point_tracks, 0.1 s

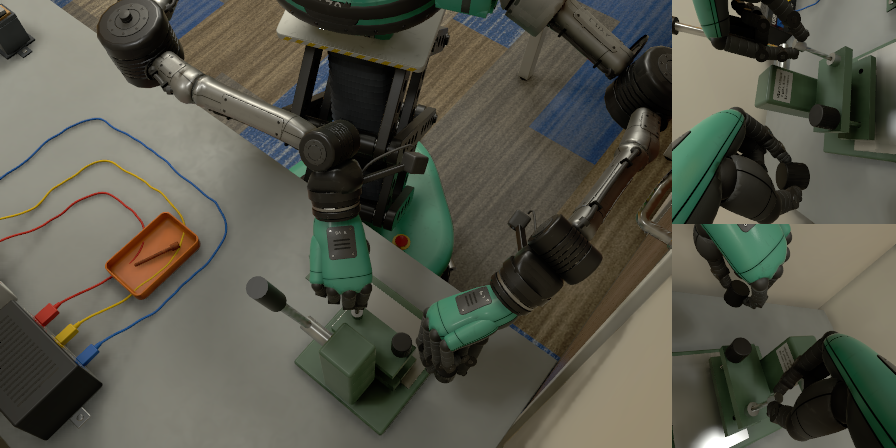R 26 98 870, 4 55 83, 10 83 -55, 1, tips 16 35 124, 16 56 126, 6 45 63, -10 43 56, -22 42 51. L 142 182 828, -5 84 54, 100 2 5, 13, tips 13 -27 125, 16 -65 125, 7 -45 63, -10 -43 57, -22 -42 51. Base. Camera 958, -4 -49 -87
0: (352.8, 249.7, 0.770)
1: (353.5, 288.3, 0.876)
2: (355.3, 302.1, 0.865)
3: (0.016, 0.035, 0.124)
4: (0.016, 0.056, 0.126)
5: (0.006, 0.045, 0.063)
6: (-0.010, 0.043, 0.056)
7: (-0.022, 0.042, 0.051)
10: (458.8, 290.8, 0.764)
11: (457.4, 364.0, 0.829)
12: (432.1, 363.7, 0.828)
13: (0.013, -0.027, 0.125)
14: (0.016, -0.065, 0.125)
15: (0.007, -0.045, 0.063)
16: (-0.010, -0.043, 0.057)
17: (-0.022, -0.042, 0.051)
base: (0.000, 0.000, 0.000)

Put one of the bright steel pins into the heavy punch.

0: (353.1, 258.3, 0.789)
1: (353.9, 295.4, 0.895)
2: (355.5, 308.3, 0.884)
3: (0.018, 0.047, 0.120)
4: (0.018, 0.044, 0.122)
10: (458.7, 290.8, 0.764)
11: (452.4, 363.9, 0.829)
12: (437.1, 363.7, 0.828)
13: (0.015, -0.035, 0.123)
14: (0.016, -0.057, 0.123)
15: (0.007, -0.044, 0.063)
17: (-0.022, -0.042, 0.052)
